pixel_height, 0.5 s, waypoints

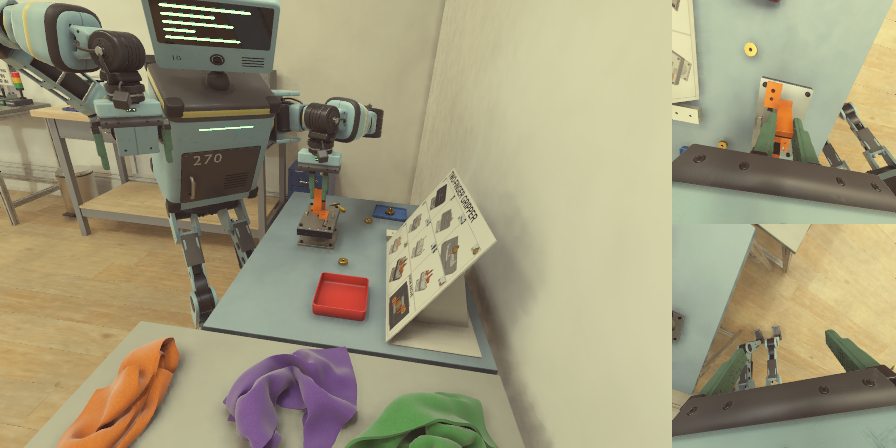R -408 237 728, 0 100 0, -80 0 -60, 110. L -26 363 908, 0 100 -1, -99 0 13, 21. Base. Camera 531, 3 45 89, 100 -7 0

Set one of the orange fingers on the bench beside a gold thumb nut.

R137159293500500500500 L310227101500500500489 B500500500
